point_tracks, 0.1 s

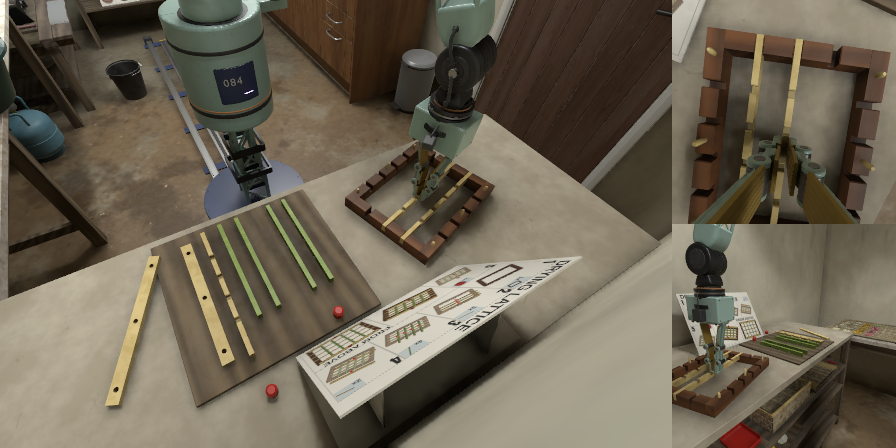R 228 -91 873, -2 60 80, -72 -57 40, 9. Camera 680, 3 -60 -80
0: (433.4, 153.6, 0.777)
1: (426.0, 191.4, 0.867)
2: (417.0, 185.7, 0.879)

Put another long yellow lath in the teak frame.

0: (433.2, 153.9, 0.778)
1: (428.0, 193.0, 0.865)
2: (414.8, 184.6, 0.882)
